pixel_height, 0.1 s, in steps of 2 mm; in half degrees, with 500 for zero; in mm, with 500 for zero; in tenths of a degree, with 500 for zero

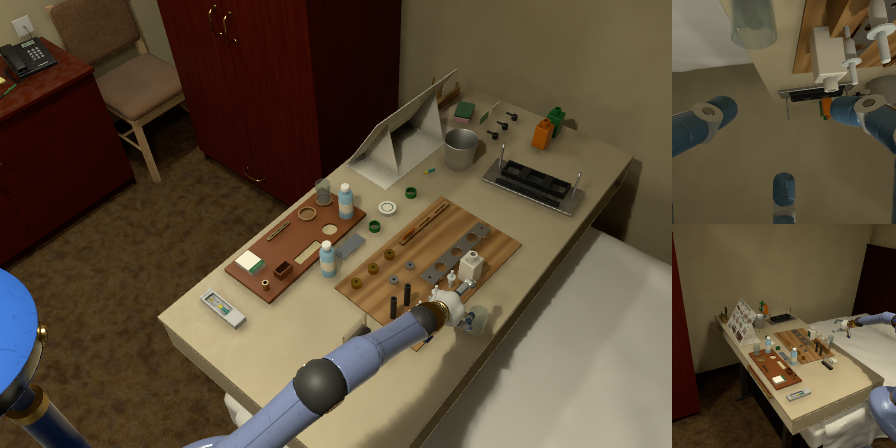R 259 1265 867, 52 58 63, -40 -49 78, 72, tips 0 -44 147, 38 22 146, -38 22 146. Base. Camera 2332, -4 74 67, 100 5 0

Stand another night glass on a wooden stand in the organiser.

R469300531500496493501t500500500i501500500m500500500 B500500500
